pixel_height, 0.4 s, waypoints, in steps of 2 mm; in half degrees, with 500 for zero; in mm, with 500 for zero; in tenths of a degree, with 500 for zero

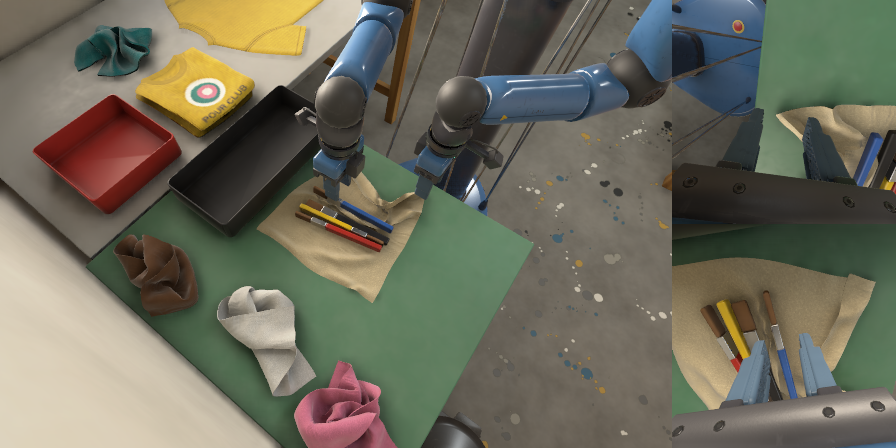R 11 649 430, 0 100 -1, 55 1 83, 33. L 198 659 444, 0 100 0, -61 0 -80, 43. Base. Camera 1503, 1 88 47, 100 -1 0

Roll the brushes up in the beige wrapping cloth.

R344161428501522500511 L428182422 B500500500
